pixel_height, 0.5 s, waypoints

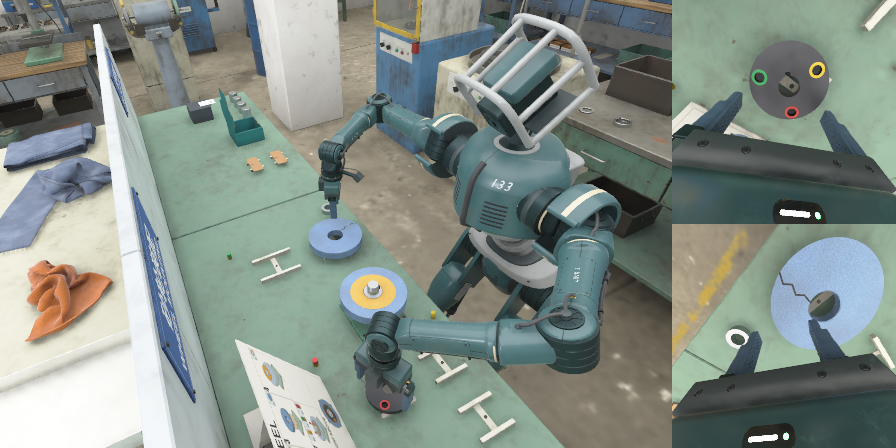R -57 812 1071, -1 100 1, -6 0 -100, 66. L 48 856 462, -1 100 0, 77 0 -64, 110. Base. Camera 912, -4 63 77, 100 6 0

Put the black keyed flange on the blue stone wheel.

R326197062501514500500 L381390046500500500500
